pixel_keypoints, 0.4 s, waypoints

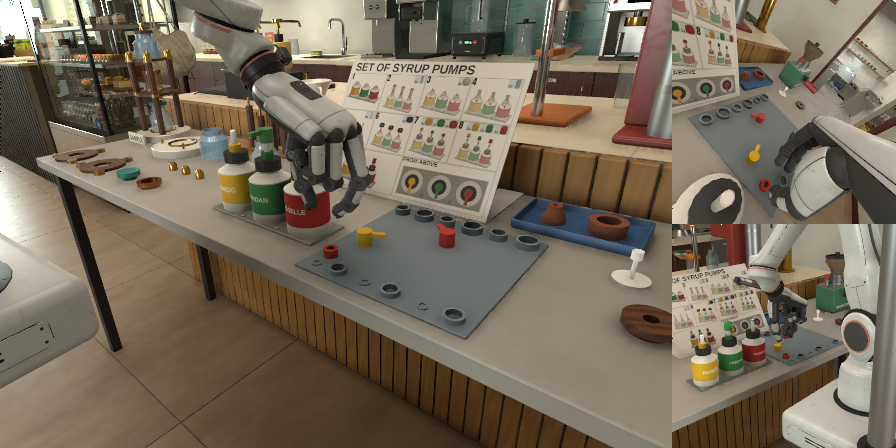R -14 -37 673, 3 91 41, 89 16 -42, 32, tips 21 39 176, 34 93 178, 9 93 178, -14 57 94, -30 56 85. Base. Camera 338, -4 -91 -41

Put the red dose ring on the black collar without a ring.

R488400522477508512507511531t500500500i500500500m500500500r500500500l501500499 B500500500
